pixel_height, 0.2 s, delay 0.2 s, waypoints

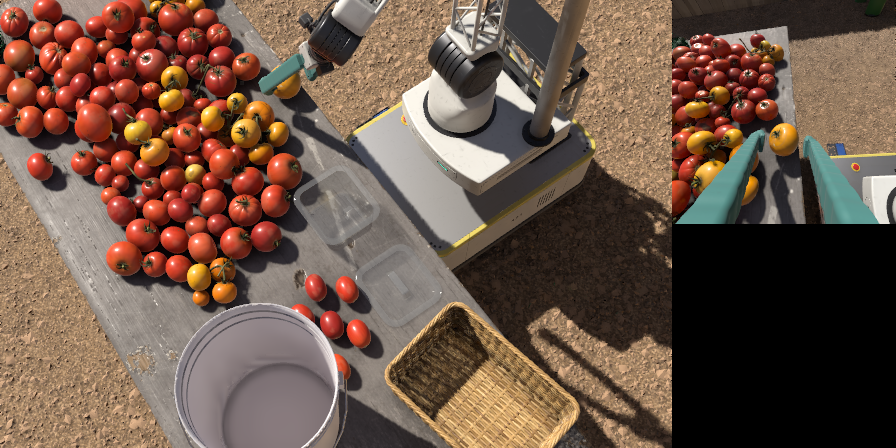R -237 1811 1240, -35 87 36, 88 17 44, 96. Camera 1895, -6 91 41, 100 7 0

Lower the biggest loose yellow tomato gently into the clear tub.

R284080046499500501500
